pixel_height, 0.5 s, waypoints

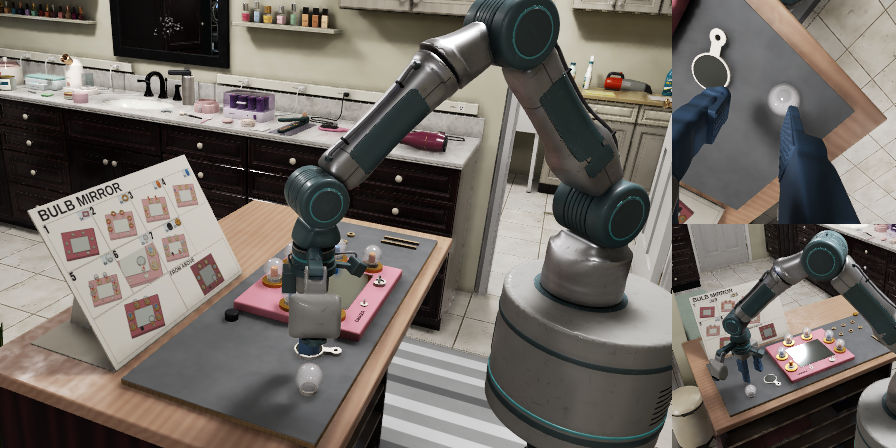R -12 509 766, 0 100 1, 6 1 -100, 54. Base. Camera 609, 2 37 93, 100 -6 0

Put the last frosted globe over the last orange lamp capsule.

R310358090499500500500 B500500500
